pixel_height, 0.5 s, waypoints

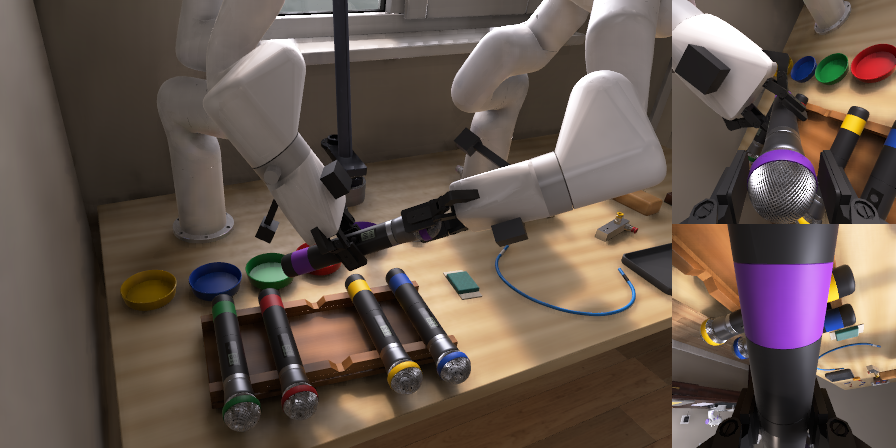R 37 410 617, 60 80 -2, 15 -8 99, 34. L 135 359 598, -86 48 17, 47 63 62, 57. Camera 585, 2 52 85, 100 -4 0

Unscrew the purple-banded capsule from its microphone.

R350244176500500500466 L426222227591449483480
